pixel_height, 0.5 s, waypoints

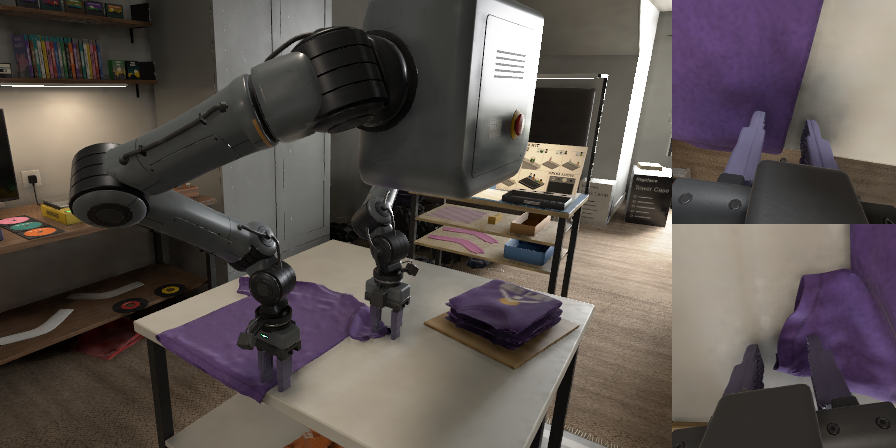R 125 562 1007, 0 100 1, -80 0 60, 44. L -113 563 807, 0 100 1, 80 1 -60, 36. Base. Camera 577, 0 29 96, 100 -1 0

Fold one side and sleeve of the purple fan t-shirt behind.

R383328013499500499482 L273377014500500500484 B500500500
